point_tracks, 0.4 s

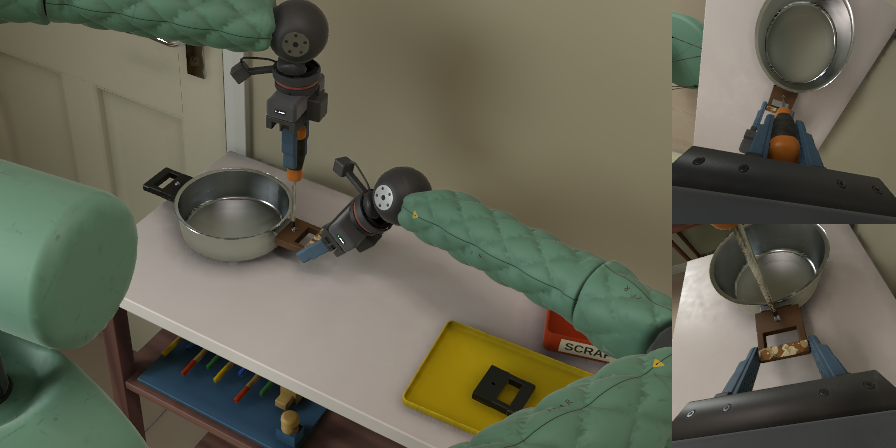R -30 30 1443, -62 34 71, 50 -52 69, 66. L -63 -108 1363, -4 78 63, 38 -57 73, 28. Base. Camera 972, 4 -78 -62
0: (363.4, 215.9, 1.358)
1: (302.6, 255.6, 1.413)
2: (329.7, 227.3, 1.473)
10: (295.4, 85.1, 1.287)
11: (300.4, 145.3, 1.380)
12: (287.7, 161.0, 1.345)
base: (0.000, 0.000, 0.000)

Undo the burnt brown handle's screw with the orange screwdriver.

0: (363.5, 216.1, 1.359)
1: (304.2, 254.0, 1.417)
2: (328.2, 228.9, 1.470)
10: (297.1, 85.7, 1.287)
11: (301.7, 152.9, 1.365)
12: (289.1, 154.3, 1.360)
